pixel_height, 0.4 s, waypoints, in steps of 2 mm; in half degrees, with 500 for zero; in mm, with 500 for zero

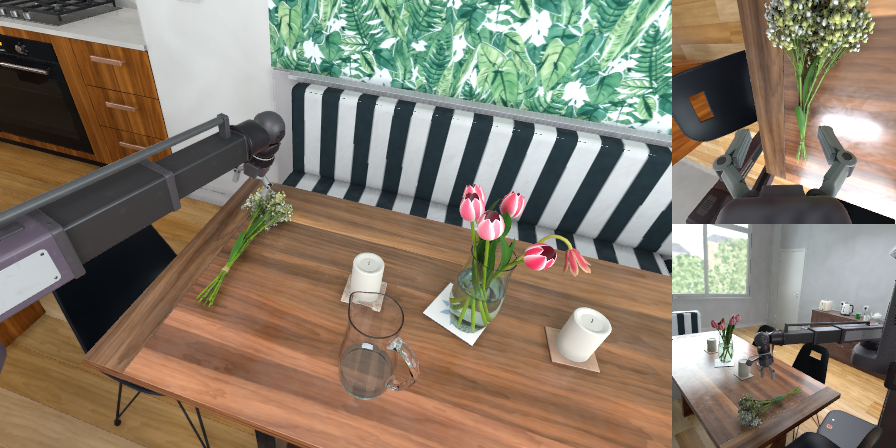R -193 600 847, -33 94 9, 91 34 -26, 70. Camera 1540, 4 64 77, 100 -6 0

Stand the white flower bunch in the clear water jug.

R251216421
